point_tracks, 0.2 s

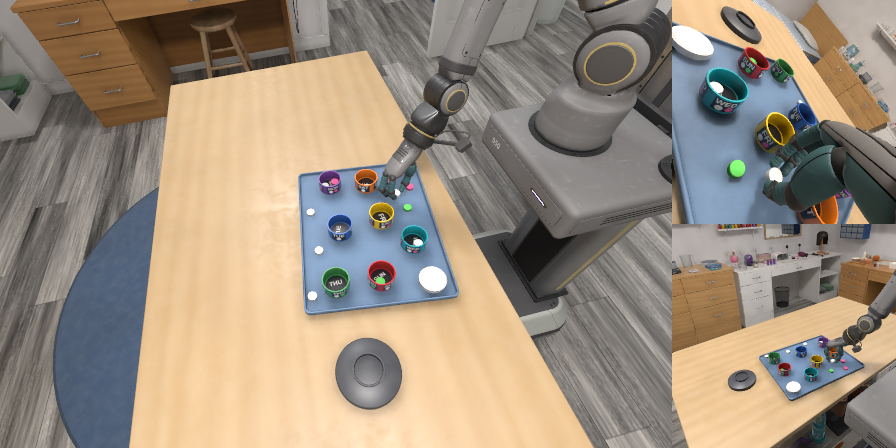R 133 -72 739, 6 58 81, -83 48 -28, 13, tips 13 26 104, 20 51 105, 5 52 105. Base. Camera 606, -6 -59 -81
0: (400.9, 148.6, 0.642)
1: (401.6, 186.8, 0.744)
2: (389.7, 193.7, 0.735)
3: (0.013, 0.026, 0.104)
4: (0.020, 0.051, 0.105)
5: (0.005, 0.052, 0.105)
base: (0.000, 0.000, 0.000)

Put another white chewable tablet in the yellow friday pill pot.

0: (393.5, 155.7, 0.602)
1: (394.3, 195.1, 0.704)
2: (383.8, 203.0, 0.694)
3: (0.013, 0.027, 0.103)
4: (0.020, 0.050, 0.105)
5: (0.005, 0.052, 0.104)
